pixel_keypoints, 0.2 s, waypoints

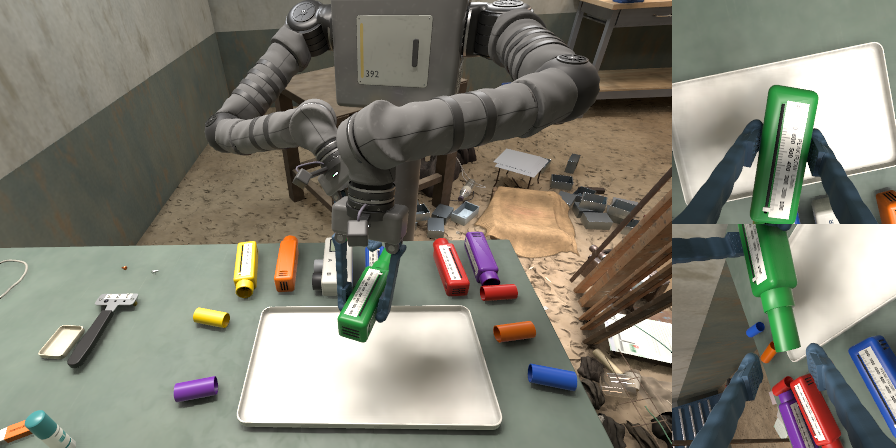R 88 20 695, 52 84 -12, -57 46 68, 47. L 43 123 582, -3 93 37, -92 -17 36, 43. Camera 609, -6 -80 -60

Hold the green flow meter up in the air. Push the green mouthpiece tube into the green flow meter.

R512428506559496507535519507 L545562485528663480561665508
